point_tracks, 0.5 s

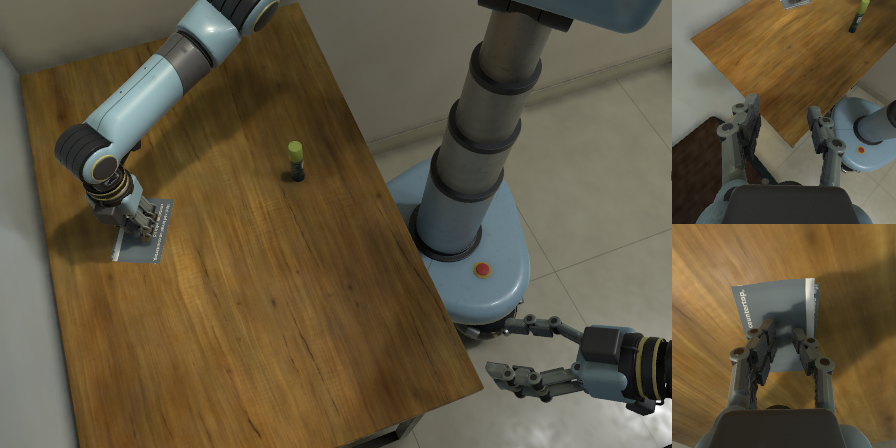R -344 7 1020, 1 45 89, -99 -10 6, 20. L 207 154 712, -75 3 66, 41 -76 50, 56. Camera 1670, 0 -46 -89
0: (114.2, 192.6, 0.914)
1: (148.9, 228.3, 1.019)
2: (126.6, 225.9, 1.022)
10: (609.8, 362.0, 0.632)
11: (513.3, 323.1, 0.731)
12: (496.8, 377.2, 0.693)

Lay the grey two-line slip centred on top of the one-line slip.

0: (110.7, 199.4, 0.904)
1: (146.3, 234.5, 1.010)
2: (123.9, 232.2, 1.012)
10: (608.5, 363.1, 0.632)
11: (512.2, 324.1, 0.731)
12: (495.7, 378.3, 0.693)
